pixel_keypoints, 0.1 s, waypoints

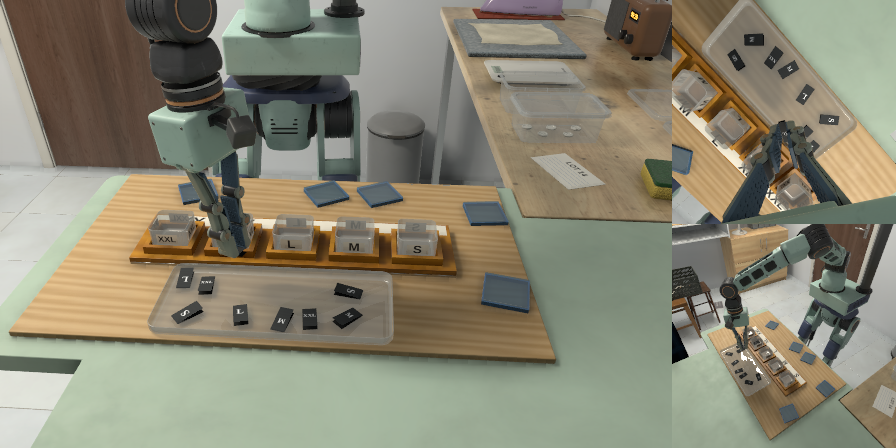R -132 17 694, 11 83 55, -52 52 -68, 11. Base. Camera 492, 0 -83 -56

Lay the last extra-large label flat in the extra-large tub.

R359359527391477522391491521
